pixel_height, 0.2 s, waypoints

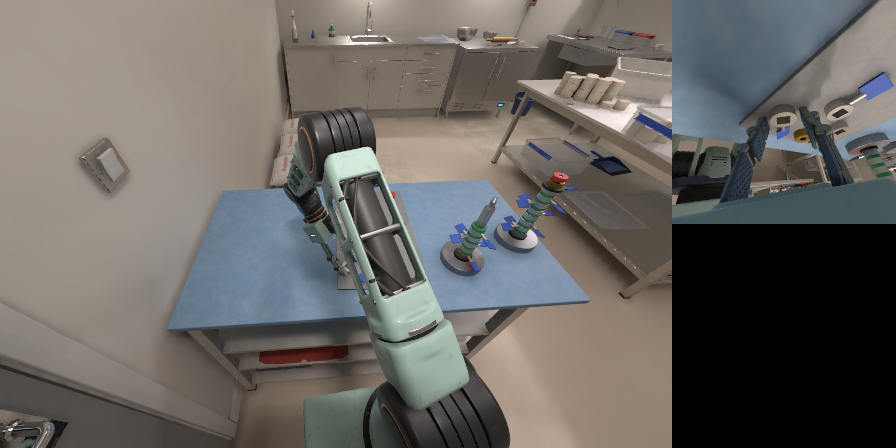R 35 645 473, 49 82 -30, 52 0 85, 53. Base. Camera 679, 0 71 71, 100 0 0

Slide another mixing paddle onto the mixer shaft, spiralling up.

R346262035500500500482 B500500500
